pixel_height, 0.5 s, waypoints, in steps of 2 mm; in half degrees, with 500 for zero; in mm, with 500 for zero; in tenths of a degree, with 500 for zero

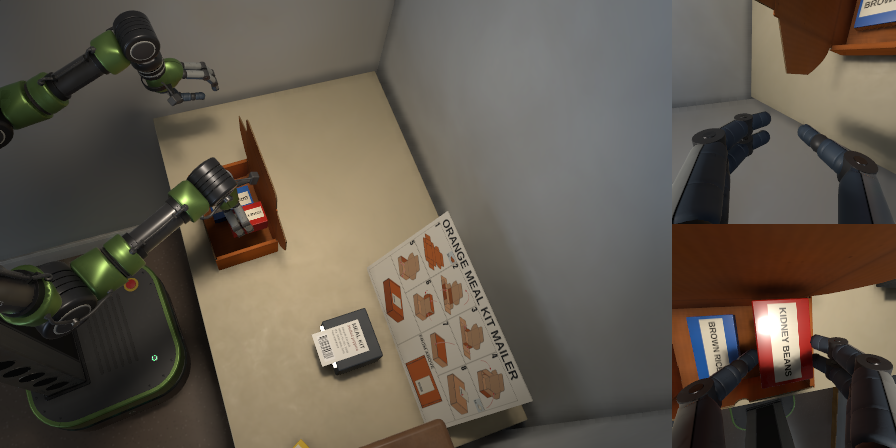R -111 1195 524, 29 94 -16, 37 -26 -89, 53, tips 0 -35 145, 12 36 146, -12 35 146. L -203 1074 797, 67 70 26, -65 72 -25, 29, tips 0 24 145, 12 -23 147, -12 -23 147. Base. Camera 2106, 9 91 40, 100 -10 0

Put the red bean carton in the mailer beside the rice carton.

R238215455501502500485t500509498i500492499m500493499 L204088516500500500501t500500500i500500500m500500500 B500500500
